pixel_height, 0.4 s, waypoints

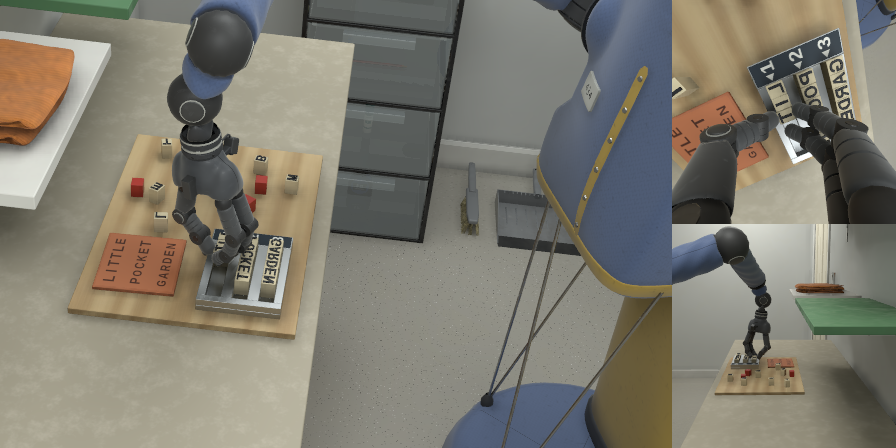R -89 1086 1346, 14 99 -1, 86 -12 -49, 11, tips 0 -18 176, 15 19 179, -15 12 176. Base. Camera 1148, 5 61 79, 100 -9 0

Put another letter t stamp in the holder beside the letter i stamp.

R216245061500500500507t500496500i500505500m500504500
